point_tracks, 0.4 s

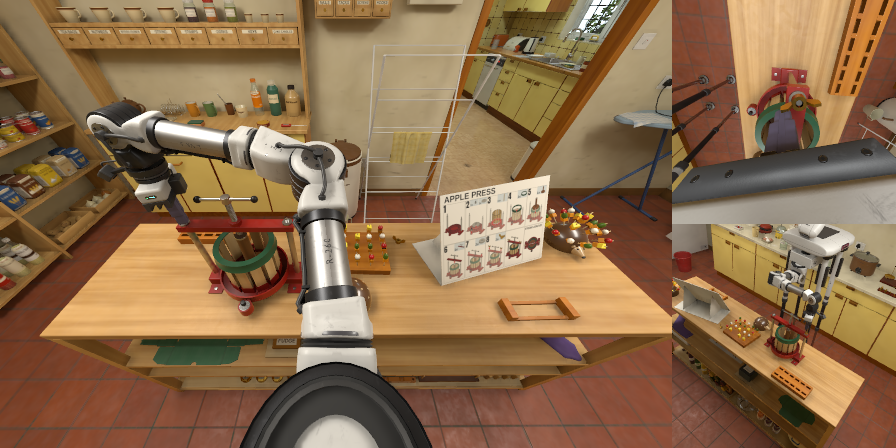R -381 -14 553, 0 71 70, -30 -67 68, 0. Base. Head 0 44. Camera 667, 0 -72 -69
0: (153.2, 175.6, 0.469)
1: (180.2, 220.2, 0.546)
2: (181.5, 214.9, 0.560)
base: (0.000, 0.000, 0.000)
head: (0.000, 0.768)

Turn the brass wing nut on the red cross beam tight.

0: (138.1, 171.3, 0.481)
1: (167.5, 215.5, 0.558)
2: (167.0, 211.1, 0.570)
